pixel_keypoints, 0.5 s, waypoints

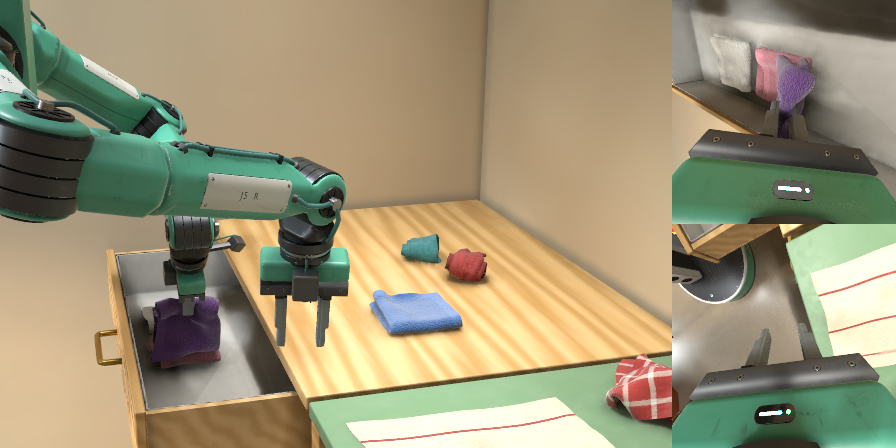R -46 146 1296, -6 89 44, 100 2 9, 40. L -283 153 1875, -13 70 70, 23 71 -66, 15. Base. Camera 846, 0 -95 -30

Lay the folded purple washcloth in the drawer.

R468544500 L357608483356673489354654486 B500500500
